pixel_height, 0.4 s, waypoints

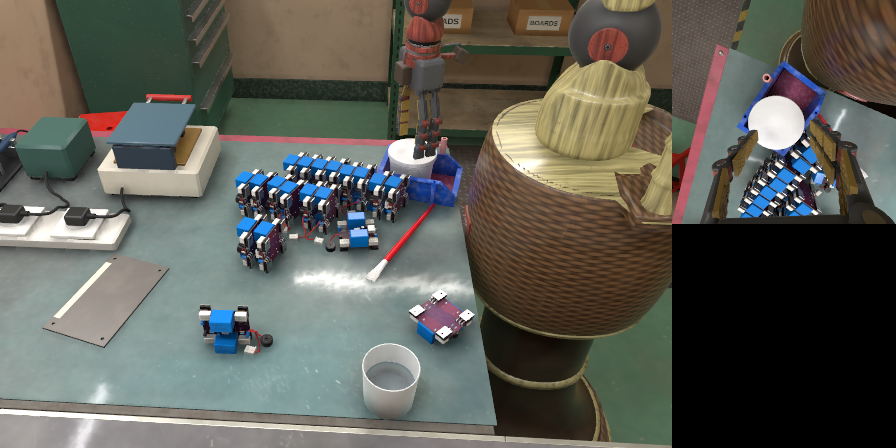R 157 595 994, 0 100 -1, 36 -1 -93, 83. Camera 722, 0 64 77, 100 0 0

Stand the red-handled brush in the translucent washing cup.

R397163125497463505457
